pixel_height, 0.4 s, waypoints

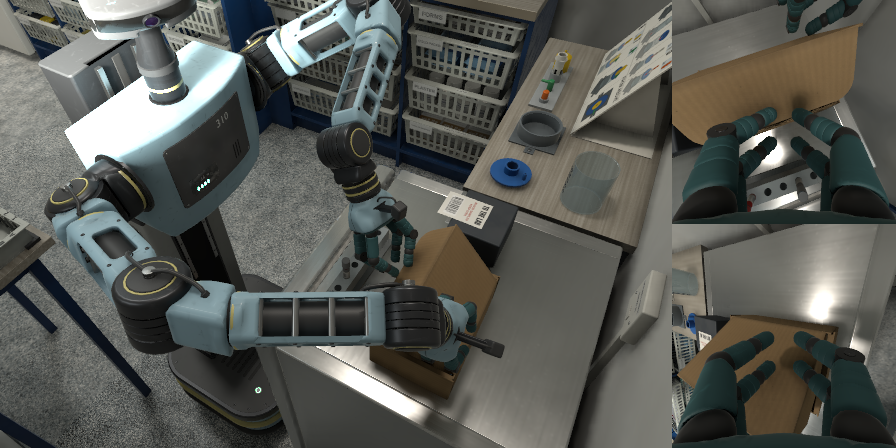R 150 701 361, 40 85 34, -36 49 -80, 19, tips 19 -18 131, 19 18 131, -19 18 131, -19 -18 131. L 66 697 498, 35 84 -42, -78 1 -63, 15, tips 18 16 131, 19 -15 131, -19 -16 131, -19 16 131. Base. Camera 855, -4 76 64, 100 5 0

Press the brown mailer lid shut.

R445332145499500498499i500500500m500501500r500501500 L391276113500500500501t500499499i500499501m500500500r500500500 B500500500
